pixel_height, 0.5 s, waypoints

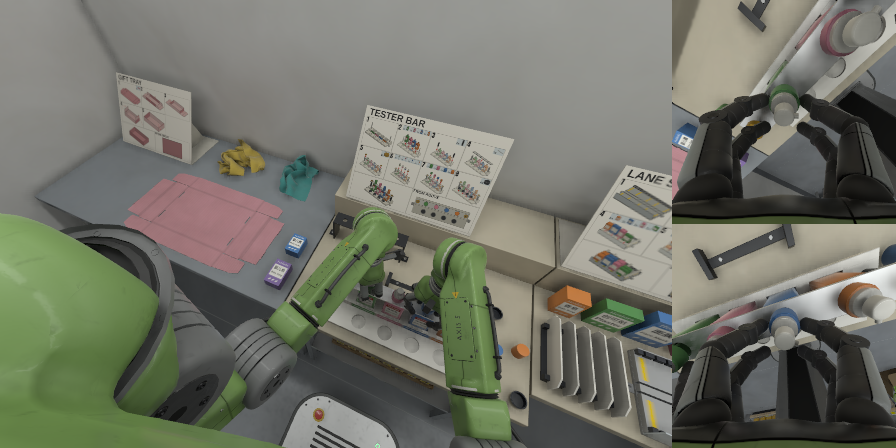R 225 705 256, 0 100 0, 76 0 -66, 34, tips 18 -25 147, 18 25 146, -18 24 147, -18 -25 146. L 76 705 330, 0 100 1, 25 1 -97, 33, tips 19 24 147, 18 -24 147, -18 -24 147, -18 24 147. Base. Camera 852, 0 80 60, 100 0 0

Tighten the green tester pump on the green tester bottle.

R423310146501528500481t500502499i500500500m500495500r500507500 L363282147499528500481t500491497i500511497m500511497r500489497
